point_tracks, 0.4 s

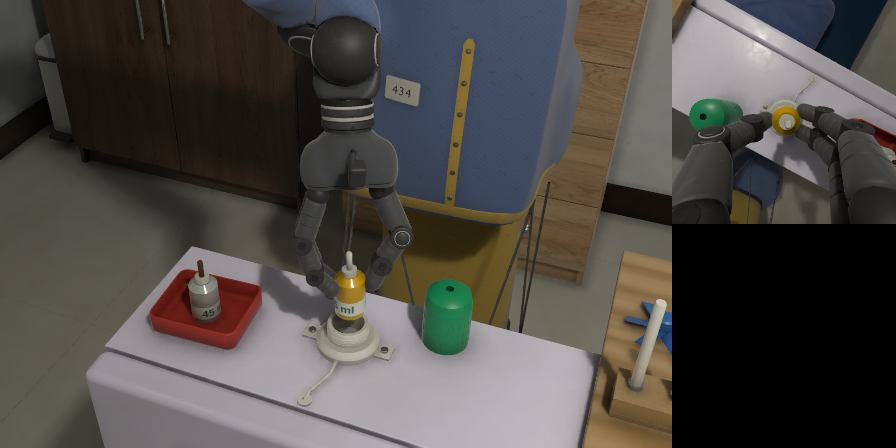R 19 61 984, 3 96 28, -100 4 -4, 27, tips 0 -25 177, 15 25 178, -15 24 178. Camera 1671, 0 -80 -60
0: (348.2, 176.3, 0.950)
1: (370.4, 273.8, 0.985)
2: (330.8, 275.5, 0.983)
3: (0.000, -0.025, 0.177)
4: (0.015, 0.025, 0.178)
5: (-0.015, 0.024, 0.178)

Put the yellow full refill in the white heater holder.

0: (347.6, 182.0, 0.955)
1: (362.9, 278.9, 0.990)
2: (335.7, 279.9, 0.989)
3: (0.000, -0.013, 0.173)
4: (0.015, 0.015, 0.175)
5: (-0.015, 0.014, 0.175)
